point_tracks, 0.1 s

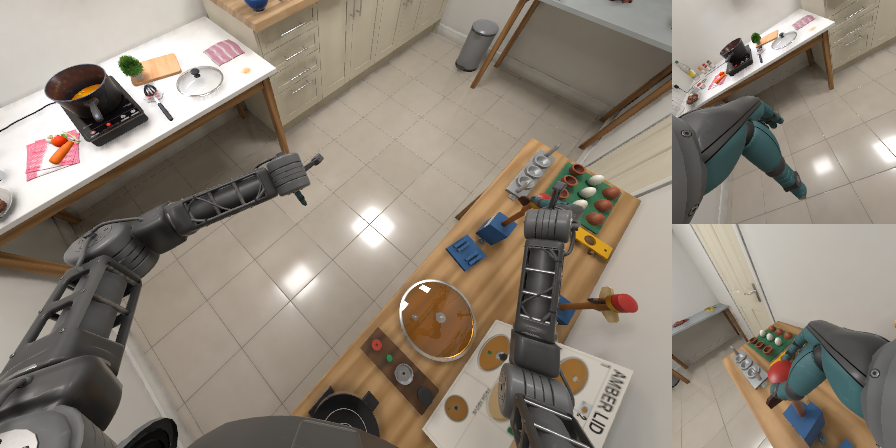R 605 -67 657, 19 -42 89, 97 24 -10, 24, tips 15 19 125, 15 73 125, 7 44 63, -10 42 56. L -140 -97 690, 14 38 91, 75 56 -35, 96, tips 15 12 123, 21 -106 124, 4 -106 125, -13 -107 122. Base. Camera 853, 0 -39 -92
0: (576.0, 216.2, 0.550)
1: (536.7, 198.2, 0.659)
2: (552.9, 201.7, 0.655)
3: (0.015, 0.019, 0.125)
4: (0.015, 0.073, 0.125)
5: (0.007, 0.044, 0.063)
6: (-0.010, 0.042, 0.056)
10: (273.8, 166.9, 0.581)
11: (302.4, 201.0, 0.670)
12: (276.3, 181.3, 0.710)
13: (0.015, 0.012, 0.123)
14: (0.021, -0.106, 0.124)
15: (0.004, -0.106, 0.125)
16: (-0.013, -0.107, 0.122)
base: (0.000, 0.000, 0.000)

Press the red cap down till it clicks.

0: (574.8, 216.7, 0.553)
1: (538.6, 199.2, 0.661)
2: (549.3, 201.5, 0.658)
3: (0.016, 0.026, 0.124)
4: (0.016, 0.067, 0.124)
5: (0.007, 0.045, 0.063)
6: (-0.010, 0.043, 0.056)
10: (273.8, 166.9, 0.581)
11: (302.4, 201.0, 0.670)
12: (276.4, 181.3, 0.710)
